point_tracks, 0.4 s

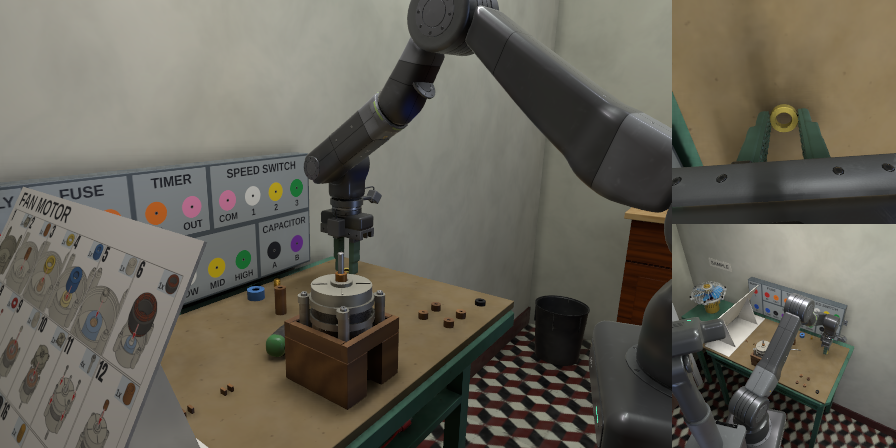R 23 93 1020, 0 97 24, 75 15 -64, 28. Base. Camera 381, -1 -97 -24
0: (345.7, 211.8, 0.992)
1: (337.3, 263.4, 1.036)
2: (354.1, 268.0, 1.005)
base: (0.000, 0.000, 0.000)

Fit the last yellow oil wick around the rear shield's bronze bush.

0: (345.0, 195.6, 0.916)
1: (341.0, 253.4, 0.951)
2: (349.0, 255.4, 0.938)
